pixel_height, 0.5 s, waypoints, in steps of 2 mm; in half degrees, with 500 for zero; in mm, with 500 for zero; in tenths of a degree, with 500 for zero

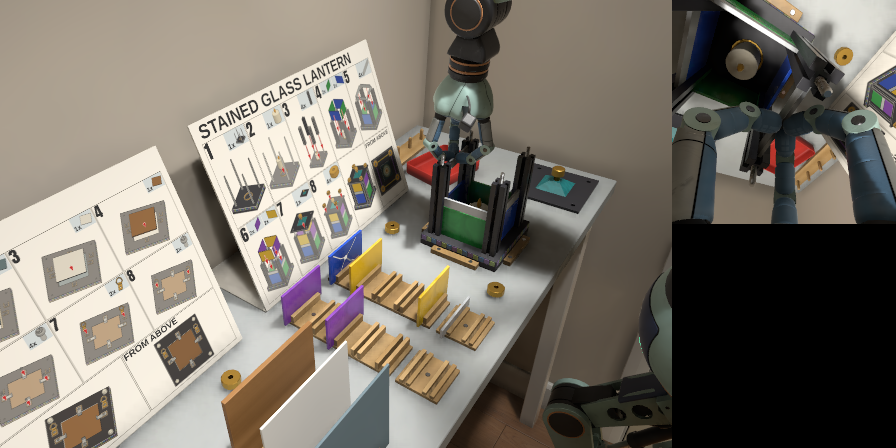R 183 476 844, -4 100 4, -80 -6 60, 2, tips 0 -11 132, 6 5 132, -6 5 132. Base. Camera 1396, -2 58 81, 100 3 0

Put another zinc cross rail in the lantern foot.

R450184435500500499499t500506496i493495495m507495494 B500500500
